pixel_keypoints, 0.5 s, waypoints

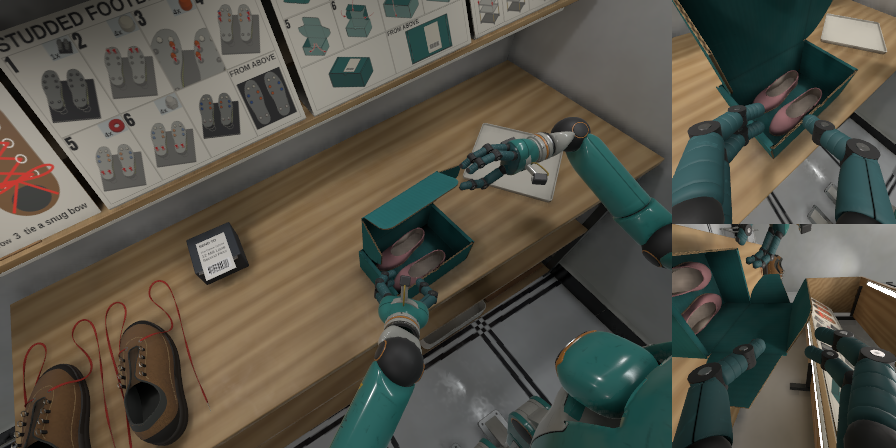R 281 -100 757, -92 38 0, -20 -47 -86, 49, tips 0 -30 145, 12 41 145, -12 31 146. L 147 122 750, 22 -37 90, 98 12 -19, 42, tips 0 30 145, 12 -29 147, -12 -30 147. Base. Camera 1636, -10 -54 -84

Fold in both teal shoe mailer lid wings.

R698347487651410481641373530t500500500i500489502m500499500 L570622439582574457548576452t500499500i500501500m500501499 B501500500
